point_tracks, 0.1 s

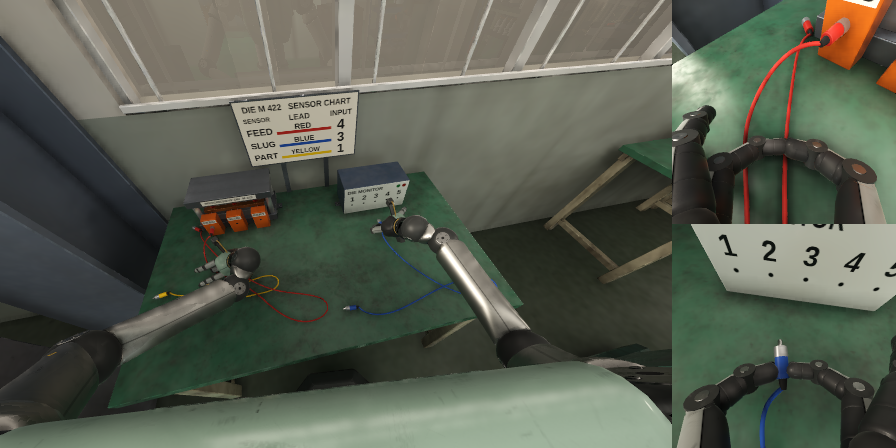R 177 0 863, -21 -6 98, 91 -37 17, 7, tips 0 -15 130, 23 103 128, 0 10 130, -23 104 128. L -411 135 809, -67 13 73, 58 -52 62, 0, tips 0 9 129, 23 -78 145, 0 -3 131, -23 -94 136. Base. Camera 719, 0 -63 -77
0: (395.5, 225.1, 0.746)
1: (377.7, 224.3, 0.861)
2: (383.9, 221.7, 0.866)
3: (0.000, -0.015, 0.130)
4: (0.023, 0.103, 0.128)
5: (0.000, 0.010, 0.130)
6: (-0.023, 0.104, 0.128)
10: (232.3, 259.9, 0.721)
11: (223.8, 258.6, 0.816)
12: (218.8, 262.1, 0.803)
13: (0.000, 0.009, 0.129)
14: (0.023, -0.078, 0.145)
15: (0.000, -0.003, 0.131)
16: (-0.023, -0.094, 0.136)
base: (0.000, 0.000, 0.000)

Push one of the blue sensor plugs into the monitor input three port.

0: (391.4, 219.8, 0.773)
1: (378.0, 218.5, 0.891)
2: (382.7, 217.1, 0.893)
3: (0.000, 0.005, 0.115)
5: (0.000, -0.018, 0.107)
10: (232.2, 260.6, 0.723)
11: (224.2, 258.7, 0.818)
12: (219.3, 262.3, 0.806)
13: (0.000, -0.010, 0.115)
14: (0.023, -0.077, 0.145)
15: (0.000, 0.026, 0.104)
16: (-0.023, -0.088, 0.140)
